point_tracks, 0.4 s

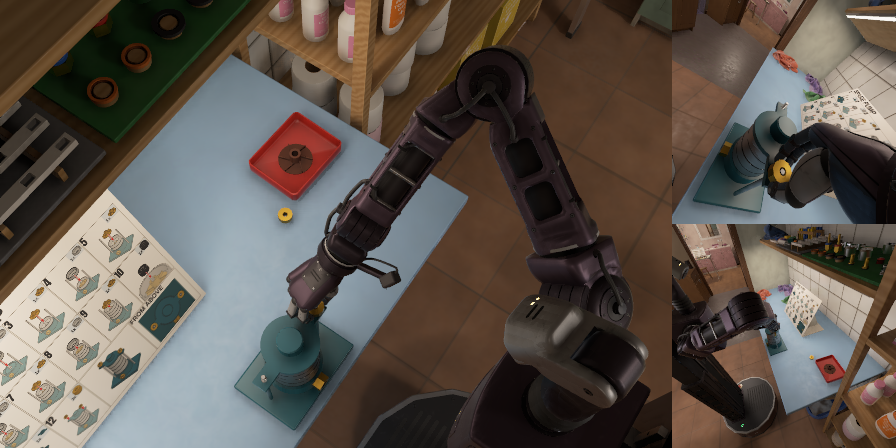R -32 132 1187, 0 41 91, -81 53 -23, 21, tips 11 22 104, 20 55 105, 5 55 105, -9 35 48, -18 34 43. Base. Camera 1305, 1 -41 -91
0: (312.3, 281.0, 1.077)
1: (325.2, 299.3, 1.191)
2: (304.0, 313.7, 1.182)
3: (0.011, 0.022, 0.104)
4: (0.020, 0.055, 0.105)
5: (0.005, 0.055, 0.105)
6: (-0.009, 0.035, 0.048)
7: (-0.018, 0.034, 0.043)
base: (0.000, 0.000, 0.000)

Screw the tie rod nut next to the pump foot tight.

0: (312.8, 280.0, 1.077)
1: (322.1, 302.4, 1.189)
2: (307.2, 308.9, 1.185)
3: (0.013, 0.033, 0.102)
4: (0.019, 0.052, 0.104)
5: (0.005, 0.050, 0.103)
6: (-0.009, 0.036, 0.047)
7: (-0.018, 0.035, 0.043)
